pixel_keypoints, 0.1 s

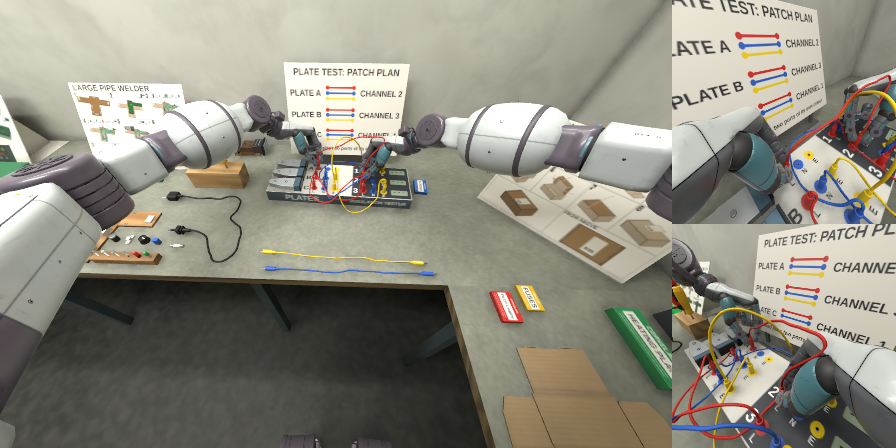R 102 -182 777, -49 68 54, -34 -72 60, 0, tips 19 45 153, 25 70 155, 8 55 79. L -72 -237 823, 45 74 50, -50 67 -55, 0, tips 21 -46 153, 24 -71 154, 9 -56 78. Base. Camera 1352, 0 -63 -78

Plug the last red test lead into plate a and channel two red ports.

R549375501530423501527418501t505525491i505475489m500500500 L462356502t503478491i504523490m500500500 B500500500
